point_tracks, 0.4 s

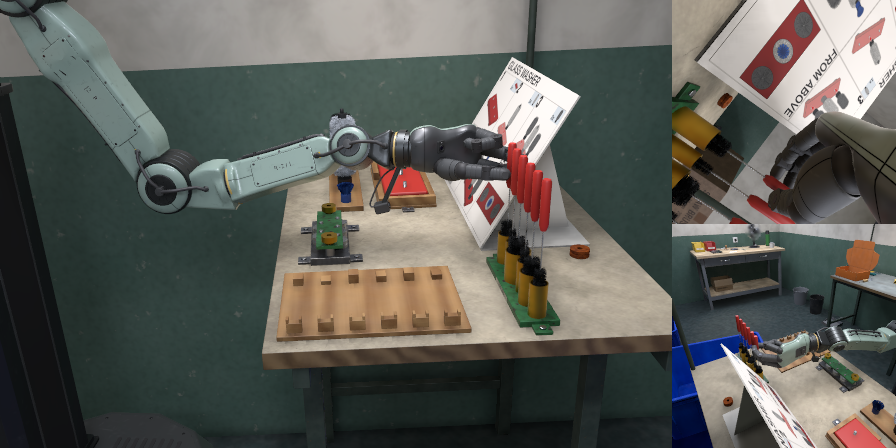R 269 -83 1063, 61 27 -74, 79 -26 55, 10, tips 19 42 149, 31 71 150, 8 71 150, -14 51 67. Base. Camera 1349, -5 -93 -38
0: (449.6, 155.5, 1.152)
1: (499.4, 172.6, 1.055)
2: (511.9, 168.4, 1.071)
3: (0.019, 0.042, 0.149)
4: (0.031, 0.071, 0.150)
5: (0.008, 0.071, 0.150)
6: (-0.014, 0.051, 0.067)
base: (0.000, 0.000, 0.000)

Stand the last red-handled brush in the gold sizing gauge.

0: (450.0, 156.2, 1.153)
1: (498.4, 174.0, 1.054)
2: (513.8, 168.7, 1.074)
3: (0.019, 0.038, 0.149)
4: (0.031, 0.073, 0.150)
5: (0.008, 0.075, 0.150)
